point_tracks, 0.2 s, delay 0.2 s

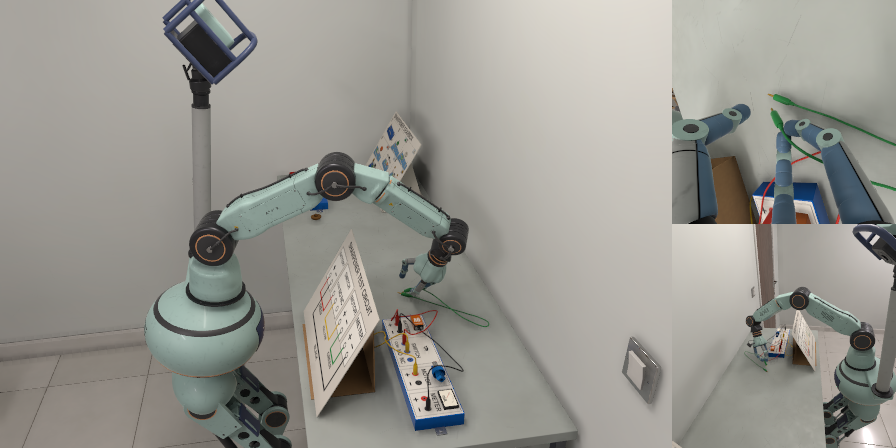R 230 186 1758, -31 61 73, 62 71 -33, 29, tips 0 -51 146, 8 4 147, -7 4 147. Base. Camera 1054, -4 -88 -47
0: (431.2, 263.8, 1.670)
1: (408.1, 280.6, 1.766)
2: (419.2, 293.1, 1.750)
3: (0.000, -0.051, 0.146)
4: (0.008, 0.004, 0.147)
5: (-0.007, 0.004, 0.147)
base: (0.000, 0.000, 0.000)

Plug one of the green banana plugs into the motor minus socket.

0: (436.1, 266.3, 1.659)
1: (409.6, 278.2, 1.757)
2: (419.8, 291.7, 1.746)
3: (0.000, -0.050, 0.146)
4: (0.007, 0.004, 0.147)
5: (-0.007, 0.003, 0.147)
